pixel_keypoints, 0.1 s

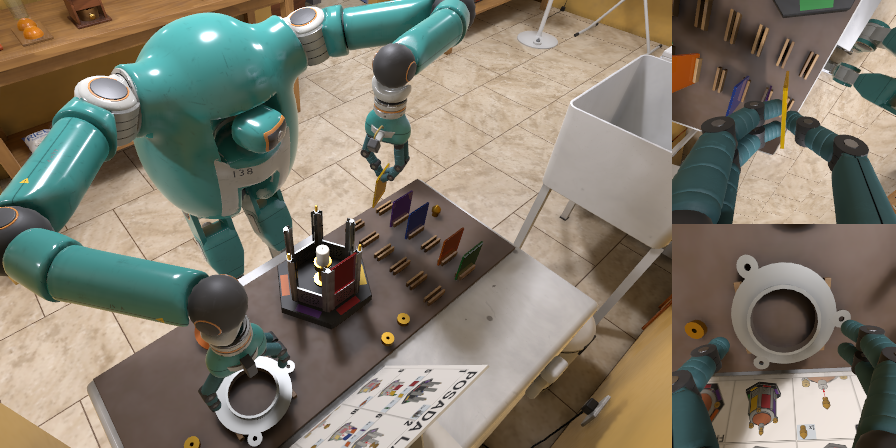R -144 254 702, 0 66 75, 76 -48 43, 104, tips 0 -61 145, 12 60 147, -12 60 147. L 99 -110 901, 0 67 74, -88 -35 32, 0, tips 0 8 145, 12 -7 146, -12 -7 146. Base. Camera 777, 0 -67 -74

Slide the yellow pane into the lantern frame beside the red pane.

R399680501376768499443693502t500500501i500500500m500500501 L544347428535423434544426437t500471481i500521488m500523487 B500500500
